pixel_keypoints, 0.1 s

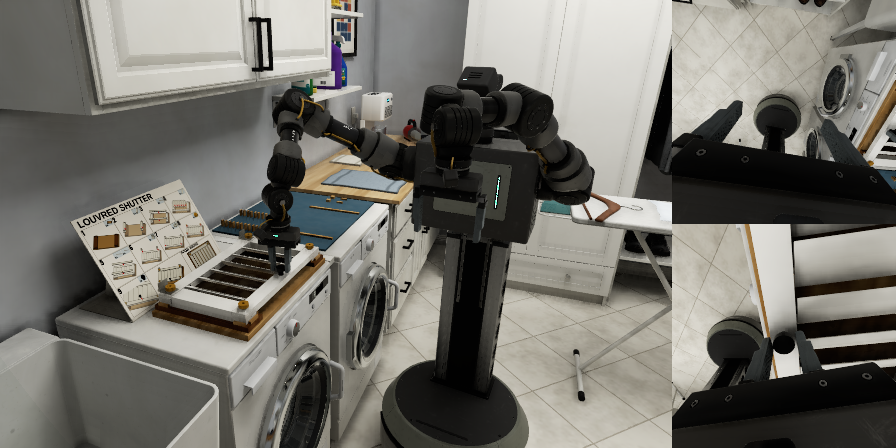R -159 123 1336, 0 93 36, -96 -10 25, 33. L 223 13 943, 0 93 37, -88 -17 44, 110. Base. Camera 692, 0 -93 -37

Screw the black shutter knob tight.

R442505500453560510435564490 L614422500 B500500500
